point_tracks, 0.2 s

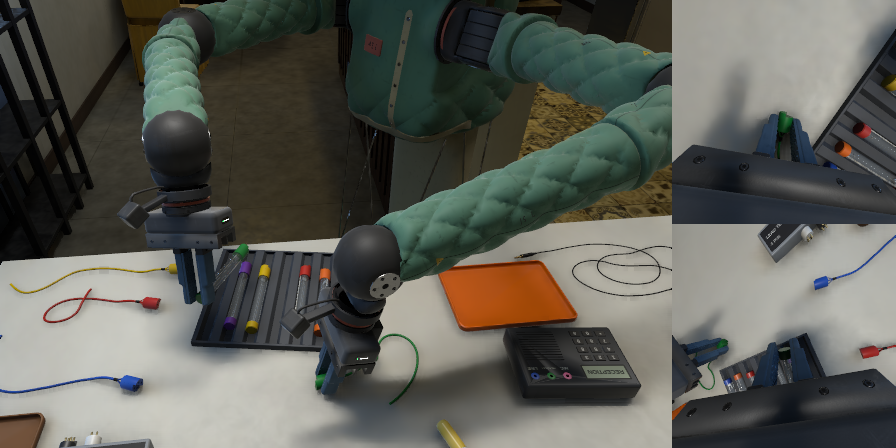R -191 98 693, 7 97 23, -95 0 31, 17. L -12 213 689, -25 81 53, -30 -59 75, 18. Camera 1457, 1 -79 -61
0: (186.4, 209.4, 0.666)
1: (209.9, 294.0, 0.687)
2: (186.9, 292.7, 0.699)
10: (349.3, 315.1, 0.626)
11: (322.3, 365.5, 0.704)
12: (330.1, 387.9, 0.675)

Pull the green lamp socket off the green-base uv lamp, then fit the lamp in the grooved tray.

0: (189.6, 212.0, 0.675)
1: (205.8, 292.5, 0.710)
2: (192.5, 291.8, 0.714)
10: (349.5, 315.2, 0.626)
11: (324.3, 370.8, 0.697)
12: (328.4, 382.5, 0.682)
